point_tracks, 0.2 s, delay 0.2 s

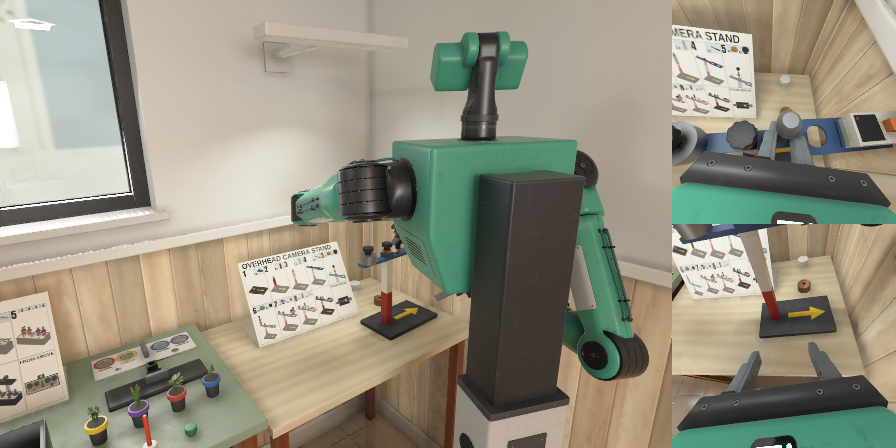R 357 225 1309, -52 49 70, 72 -20 67, 69. L 222 60 1440, -28 53 80, 90 -14 41, 18. Base. Camera 766, -3 -96 -26
0: (472.9, 277.8, 1.225)
1: (437.3, 296.6, 1.279)
2: (452.0, 288.0, 1.339)
10: (411.9, 222.1, 1.344)
11: (401.7, 239.0, 1.448)
12: (392.7, 240.6, 1.433)
base: (0.000, 0.000, 0.000)

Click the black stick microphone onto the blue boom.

0: (472.8, 277.8, 1.225)
1: (437.2, 296.6, 1.279)
2: (451.9, 288.0, 1.339)
10: (411.8, 224.4, 1.346)
11: (399.5, 241.4, 1.446)
12: (394.9, 242.3, 1.438)
